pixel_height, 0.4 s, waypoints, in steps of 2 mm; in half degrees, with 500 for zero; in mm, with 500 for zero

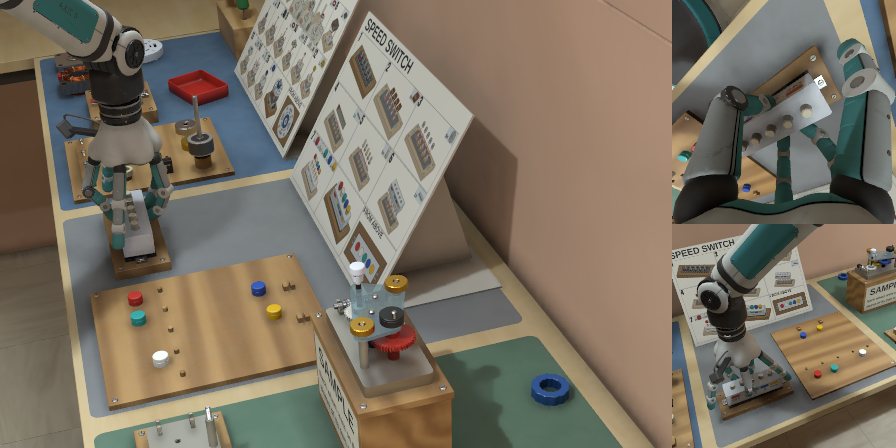R -354 790 1444, -4 100 -1, 96 4 27, 42, tips 0 -30 146, 89 -29 145, 16 24 146, -18 23 145, -100 -33 140. Camera 1642, -3 50 87, 100 6 0

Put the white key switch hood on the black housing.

R131209425501500499485t500528485i500500500m494475488r505478490l499500500
